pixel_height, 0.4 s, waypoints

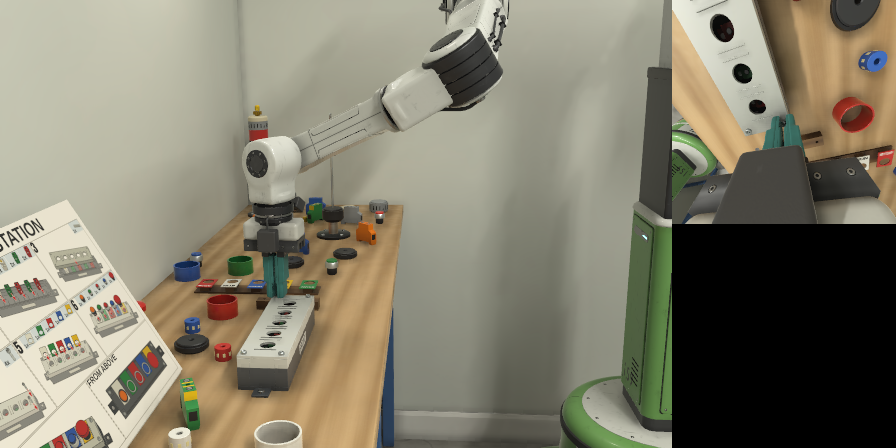R -112 394 1170, 0 100 0, -98 0 22, 7. Base. Camera 459, -1 23 97, 100 3 0

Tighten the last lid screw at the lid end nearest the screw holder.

R276288066500596500493 B500500500
